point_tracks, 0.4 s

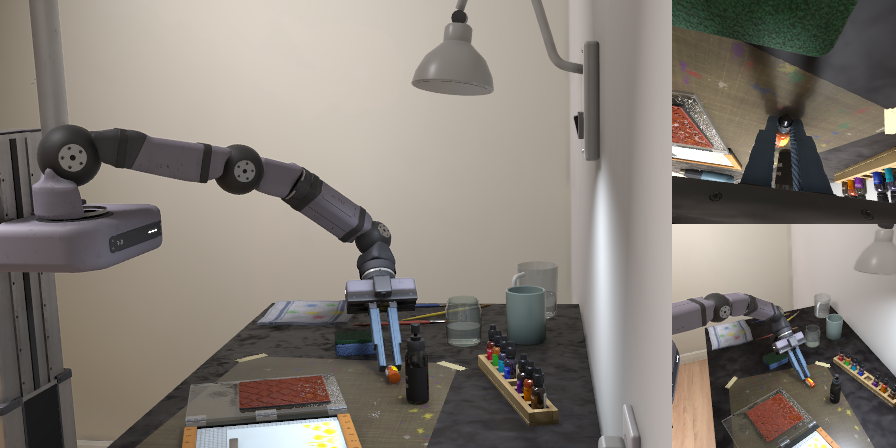R 96 247 1673, 8 80 -60, 100 -4 9, 16. Camera 524, -5 -99 -15
0: (381.0, 304.6, 1.745)
1: (378.6, 362.5, 1.672)
2: (398.7, 361.4, 1.675)

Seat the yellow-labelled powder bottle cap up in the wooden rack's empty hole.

0: (381.3, 298.3, 1.742)
1: (379.9, 356.1, 1.670)
2: (397.7, 355.1, 1.673)
